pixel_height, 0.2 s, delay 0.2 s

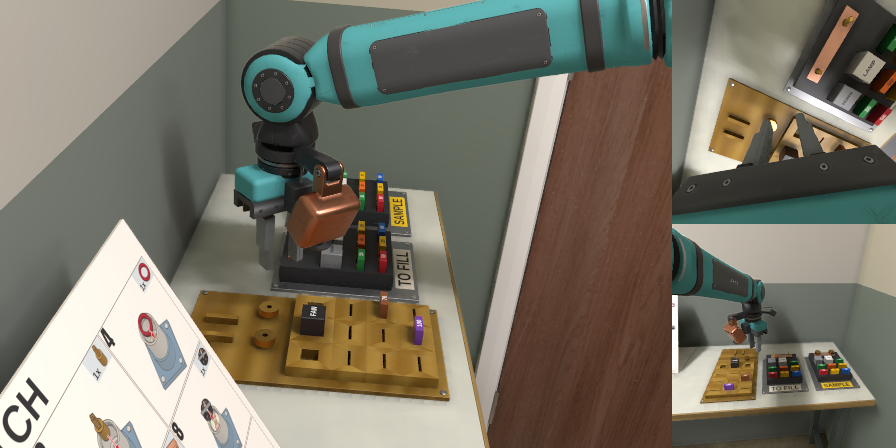R -36 446 765, 0 100 1, 80 -1 60, 33. Camera 521, 3 46 89, 100 -7 0

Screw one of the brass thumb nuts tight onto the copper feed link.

R272275067499472500500
